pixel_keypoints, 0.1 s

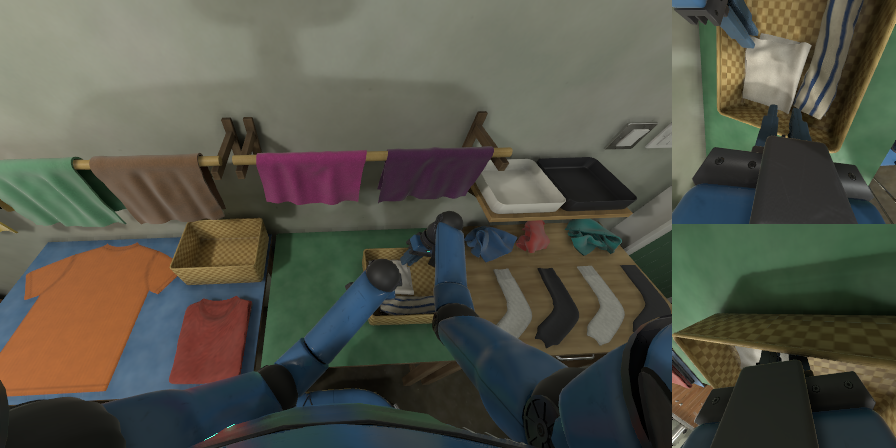R 254 132 926, -37 60 71, 93 17 34, 16. L 149 182 785, 20 30 93, 4 95 -31, 20. Base. Head -3 52. Camera 1624, 0 -62 -78

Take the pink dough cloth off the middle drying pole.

R591525498566551498574553498 L547582500 B500500500
